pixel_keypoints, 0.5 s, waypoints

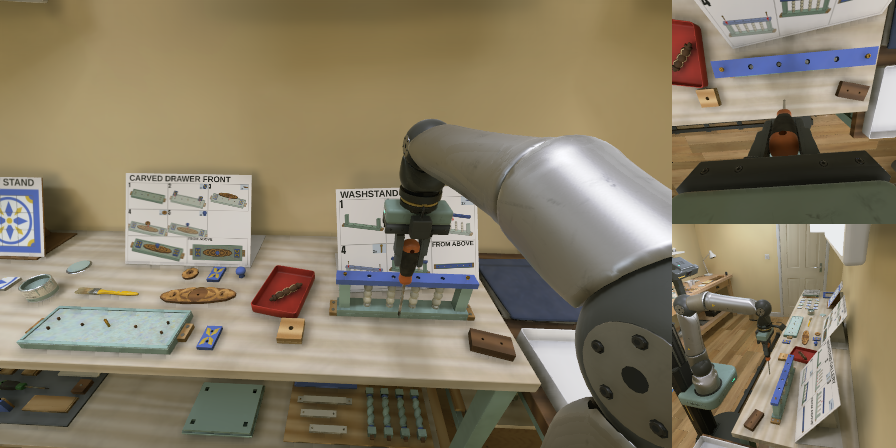R 143 69 535, 0 86 52, 100 2 -3, 31. Camera 583, 0 -86 -52

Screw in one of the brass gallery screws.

R560418485550513455557498517
